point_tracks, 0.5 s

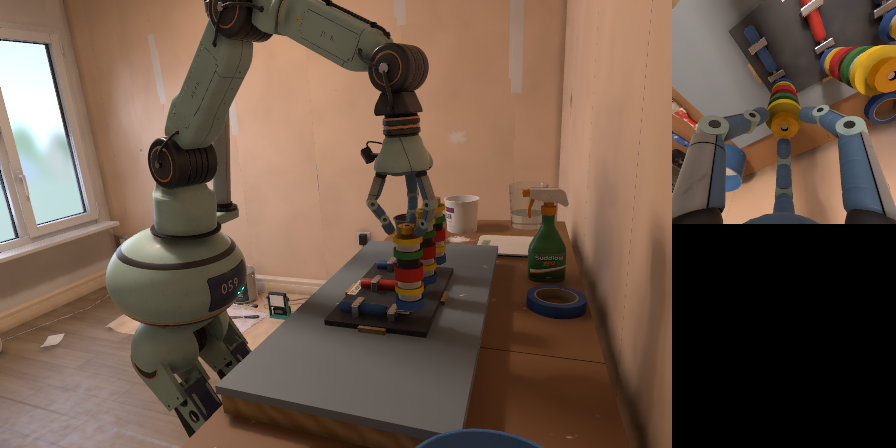R 119 1 746, 9 96 25, 99 -11 9, 41, tips 0 -28 146, 25 14 147, -25 14 146. Base. Camera 1196, -8 -96 -25
0: (401.8, 152.4, 0.716)
1: (387.8, 225.5, 0.743)
2: (422.8, 221.4, 0.749)
3: (0.000, -0.028, 0.146)
4: (0.025, 0.014, 0.147)
5: (-0.025, 0.014, 0.146)
base: (0.000, 0.000, 0.000)

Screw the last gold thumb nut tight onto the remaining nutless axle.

0: (402.3, 152.5, 0.715)
1: (403.4, 228.6, 0.718)
2: (407.4, 218.9, 0.774)
4: (0.025, 0.015, 0.147)
